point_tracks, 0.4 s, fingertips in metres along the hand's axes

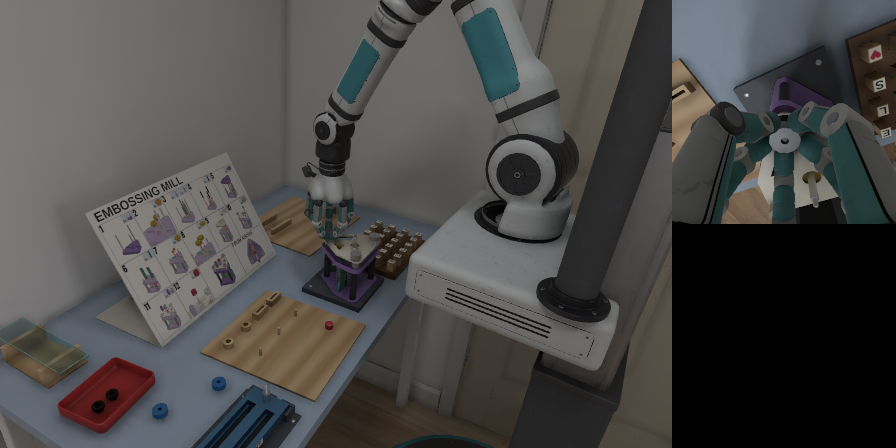R -17 16 1134, -5 88 46, 95 18 -24, 21, tips 0 -18 146, 18 -6 147, 11 15 146, -10 14 147, -17 -6 146. Base. Camera 686, 5 -88 -46
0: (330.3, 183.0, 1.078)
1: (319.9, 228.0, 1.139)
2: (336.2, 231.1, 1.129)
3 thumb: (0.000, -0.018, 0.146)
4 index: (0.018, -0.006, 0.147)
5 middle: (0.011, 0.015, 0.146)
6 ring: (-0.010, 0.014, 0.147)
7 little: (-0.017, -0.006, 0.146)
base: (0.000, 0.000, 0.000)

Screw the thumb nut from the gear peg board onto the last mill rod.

0: (330.3, 183.1, 1.080)
1: (318.9, 228.5, 1.137)
2: (337.0, 230.7, 1.132)
3 thumb: (0.000, -0.019, 0.146)
4 index: (0.020, -0.007, 0.147)
5 middle: (0.012, 0.017, 0.146)
6 ring: (-0.010, 0.015, 0.147)
7 little: (-0.018, -0.006, 0.146)
